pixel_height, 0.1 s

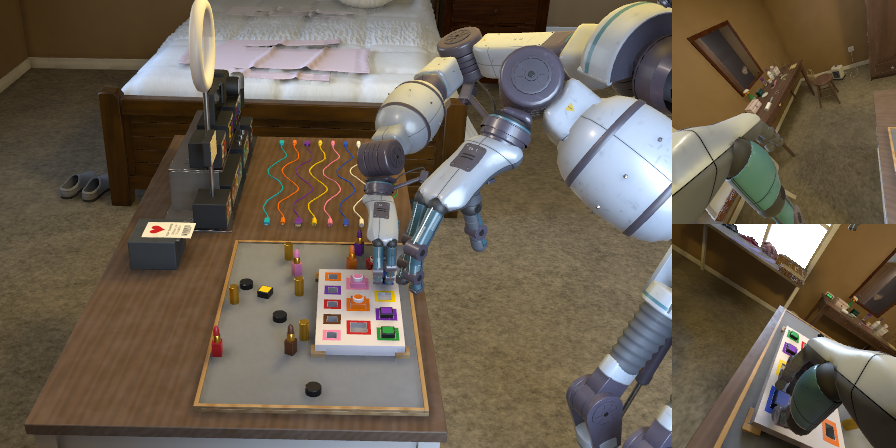R 120 909 1531, 0 100 0, -10 0 -100, 25, tips 22 34 153, 34 78 155, 9 81 154. L 155 532 937, 0 100 0, 74 0 67, 119, tips 22 14 152, 30 -130 154, 6 -130 154. Camera 962, 1 46 89, 100 -2 0

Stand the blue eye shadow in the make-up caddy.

R383272051500500500508t500494500i500507500m500505500 L444256430
